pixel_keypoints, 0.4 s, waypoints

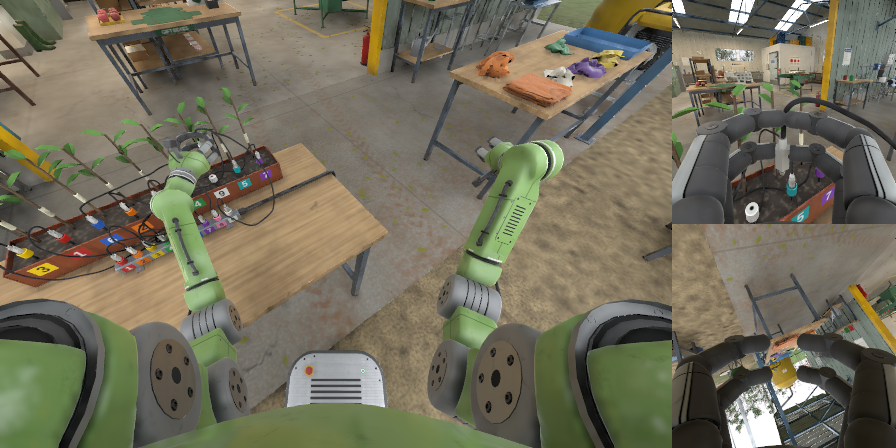R 473 -190 668, 36 -28 89, -65 -76 3, 24, tips 18 -20 131, 18 20 130, -18 20 131, -18 -20 131. L -408 -259 672, -5 -86 51, 100 -2 5, 0, tips 18 7 130, 18 -6 130, -18 -12 130, -18 10 127. Base. Head 0 55. Camera 1520, 0 -57 -82

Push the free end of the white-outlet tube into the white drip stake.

R669405500t500499500i500501500m500500500r500499500 L352413500t500476477i500535464m500535468r500468473 B500500500
